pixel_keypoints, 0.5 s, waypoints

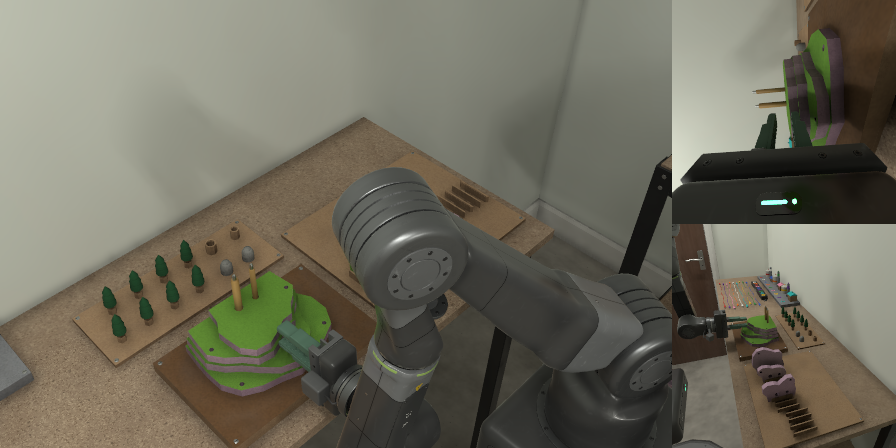R -69 162 1128, -69 -44 57, 5 76 65, 20. Base. Camera 972, -1 -73 -68

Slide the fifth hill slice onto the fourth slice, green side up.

R512701463450617465453646466
